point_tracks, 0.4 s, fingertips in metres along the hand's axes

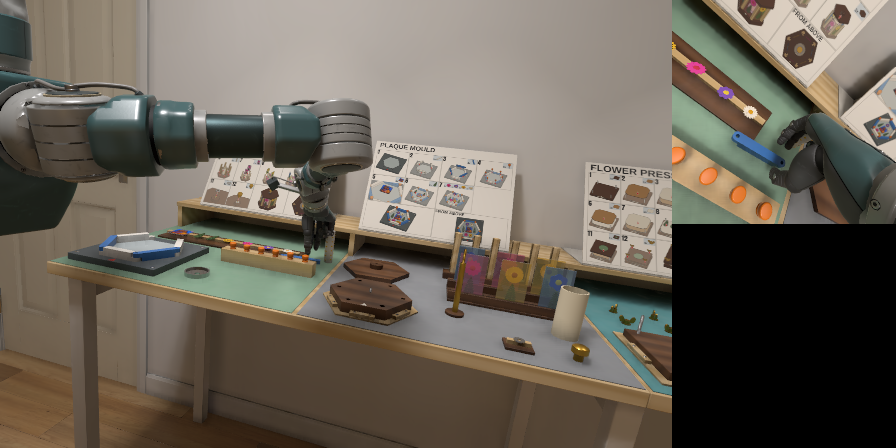R -67 62 1044, -10 97 21, 19 -19 96, 37, tips 15 21 125, 24 73 125, 6 73 125, -10 40 66, -21 39 60. Base. Camera 334, 10 -97 -20
0: (313.7, 202.0, 1.018)
1: (307.0, 249.1, 1.016)
2: (312.4, 243.8, 1.071)
3 thumb: (0.015, 0.021, 0.125)
4 index: (0.024, 0.073, 0.125)
5 middle: (0.006, 0.073, 0.125)
6 ring: (-0.010, 0.040, 0.066)
7 little: (-0.021, 0.039, 0.060)
base: (0.000, 0.000, 0.000)

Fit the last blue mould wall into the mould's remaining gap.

0: (310.8, 209.4, 1.028)
1: (304.9, 255.5, 1.032)
2: (309.1, 251.1, 1.074)
3 thumb: (0.015, 0.029, 0.125)
4 index: (0.024, 0.065, 0.126)
5 middle: (0.006, 0.066, 0.125)
